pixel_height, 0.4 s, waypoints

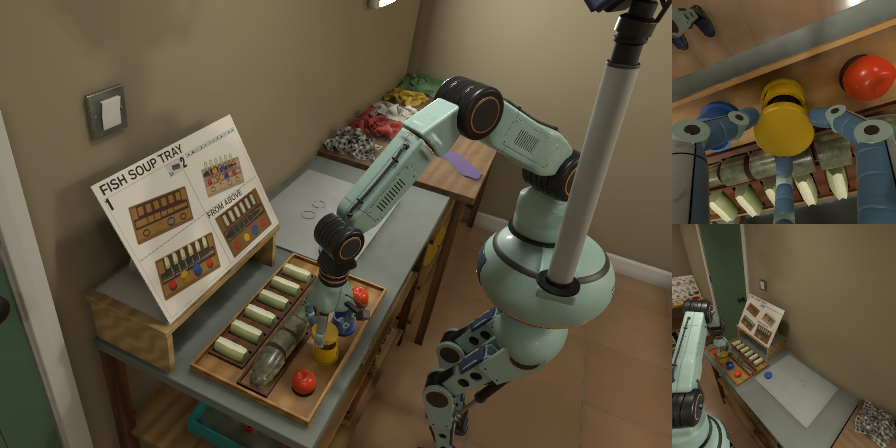R 67 803 772, 0 100 1, -96 0 -27, 54, tips 0 -35 146, 30 17 146, -30 18 146. Base. Camera 885, 6 56 83, 99 -11 0

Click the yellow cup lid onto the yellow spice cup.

R326334071500501500485t500507498i490495498m509495497
